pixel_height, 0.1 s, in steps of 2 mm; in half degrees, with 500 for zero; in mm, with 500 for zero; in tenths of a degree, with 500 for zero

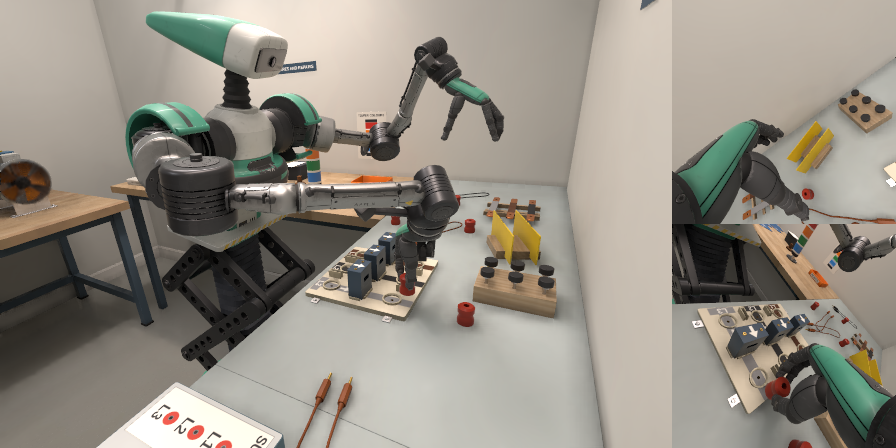R 115 347 599, -1 100 -1, -1 1 100, 22, tips 15 29 124, 24 65 125, 6 66 125, -10 41 57, -22 41 52. L 316 129 882, 0 100 0, -87 0 49, 96, tips 15 12 123, 21 -106 124, 4 -106 125, -13 -107 122, -28 -104 102. Base. Camera 1216, -2 36 93, 100 6 0

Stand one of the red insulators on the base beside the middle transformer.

R405261436500479500485t502515496i499493498m501494498r500500499l500500500 L469135543500500500500 B500500500
